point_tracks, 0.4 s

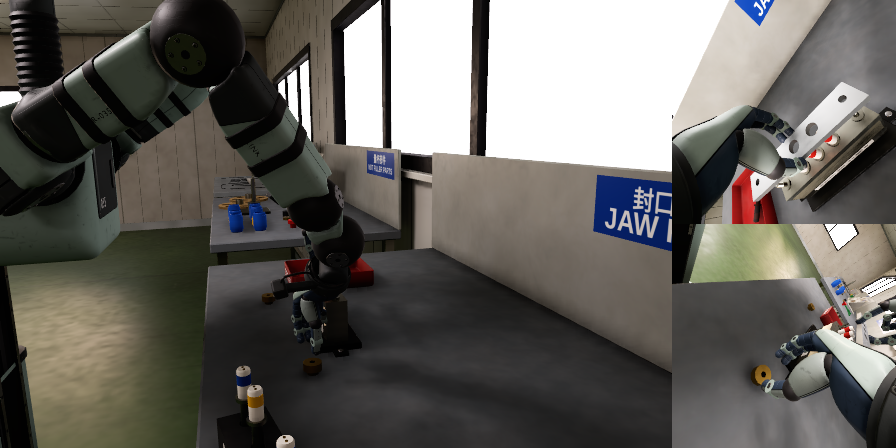R -40 180 776, 4 98 19, -39 -16 91, 34, tips 13 16 105, 20 63 106, 6 63 105, -8 34 55. L -18 53 943, 4 98 21, -98 8 -20, 31, tips 12 -14 104, 21 -57 106, 5 -58 104, -9 -36 47. Base. Camera 1231, -3 -98 -18
0: (305.4, 264.8, 0.753)
1: (315.4, 346.6, 0.751)
2: (303.3, 333.4, 0.801)
3: (0.013, 0.016, 0.105)
4: (0.020, 0.063, 0.106)
5: (0.006, 0.063, 0.105)
6: (-0.008, 0.034, 0.055)
10: (322.7, 187.7, 0.918)
11: (312.0, 252.3, 0.938)
12: (338.6, 249.9, 0.948)
13: (0.012, -0.014, 0.104)
14: (0.021, -0.057, 0.106)
15: (0.005, -0.058, 0.104)
16: (-0.009, -0.036, 0.047)
base: (0.000, 0.000, 0.000)

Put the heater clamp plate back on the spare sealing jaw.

0: (305.3, 264.9, 0.753)
1: (315.3, 346.6, 0.751)
2: (303.3, 333.4, 0.801)
3: (0.013, 0.015, 0.105)
5: (0.006, 0.062, 0.105)
10: (323.4, 189.6, 0.921)
11: (315.9, 253.8, 0.940)
12: (334.8, 252.2, 0.948)
13: (0.014, -0.031, 0.101)
14: (0.019, -0.045, 0.102)
15: (0.004, -0.052, 0.102)
